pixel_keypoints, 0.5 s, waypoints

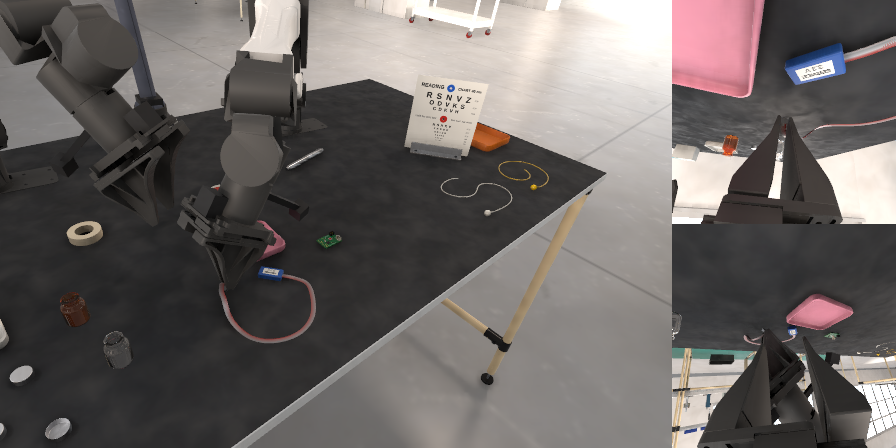R -240 -19 551, 54 74 41, 15 -56 81, 39. L -141 74 548, -45 88 15, 70 45 -56, 8. Camera 418, 8 -81 -59

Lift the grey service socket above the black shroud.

R253368500 L433470513403594521393580516
